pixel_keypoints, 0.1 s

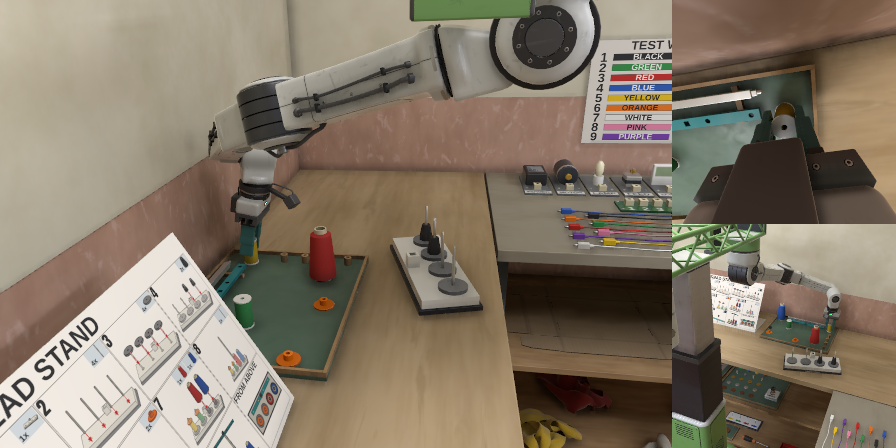R -190 49 1225, -15 90 40, 18 -38 91, 31. Base. Camera 548, -4 -92 -38

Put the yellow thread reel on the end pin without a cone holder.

R418441492412521504415515481 B500500500
